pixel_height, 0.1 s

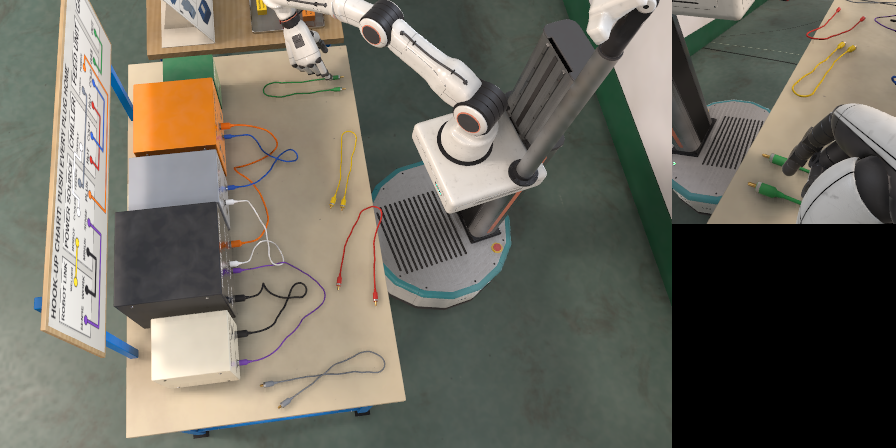R 9 1624 1260, 45 87 21, 17 15 -97, 55, tips 21 14 177, 22 119 178, 9 62 106, -14 57 94, -31 55 84. Base. Camera 1683, 2 93 38, 100 -3 0

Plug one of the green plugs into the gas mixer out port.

R331064050505501501500t500500500i500500500m500500500r500500500l500500500 B500500500
